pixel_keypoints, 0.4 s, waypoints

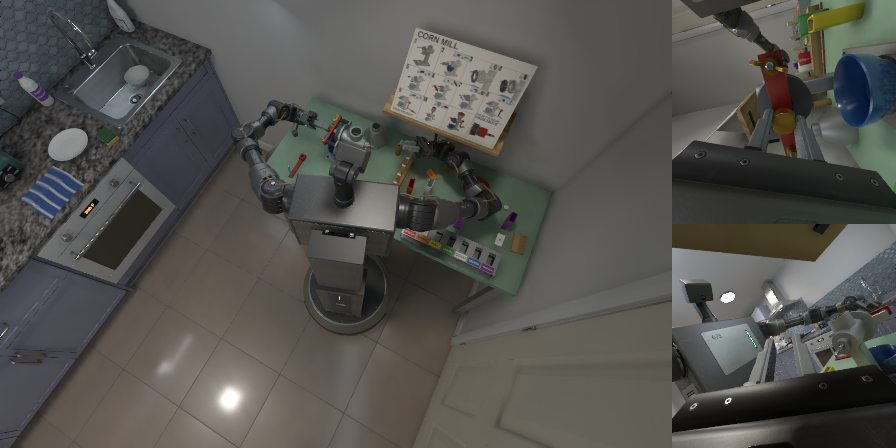R 289 -334 1470, -93 -4 -36, -23 -70 67, 24. L -38 -445 1616, 88 42 -22, 25 -1 97, 31. Base. Camera 1489, -5 -38 -92

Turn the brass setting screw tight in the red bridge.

R590386499569385500565377500 L469343499492354488489358512 B500500500
